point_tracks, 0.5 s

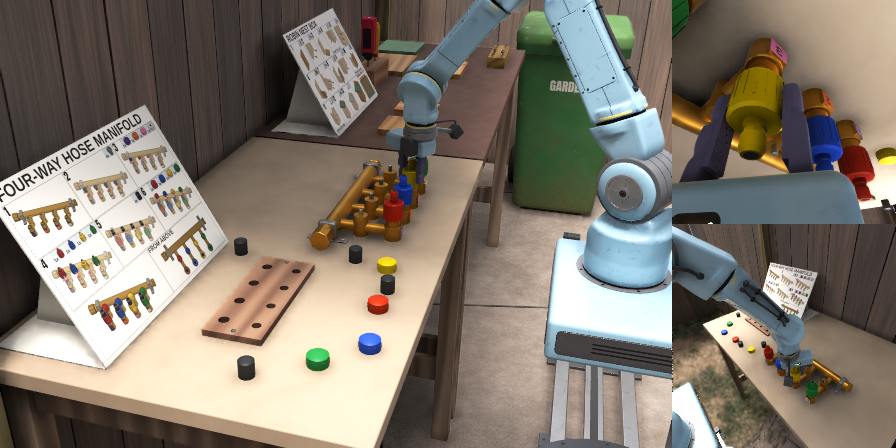R 172 -98 1555, 0 90 44, 67 32 -66, 37. Camera 662, 0 -90 -44
0: (419.8, 121.0, 1.502)
1: (407.0, 172.3, 1.574)
2: (427.3, 179.9, 1.536)

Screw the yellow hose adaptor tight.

0: (410.8, 121.5, 1.500)
1: (411.7, 172.6, 1.573)
2: (404.1, 180.7, 1.533)
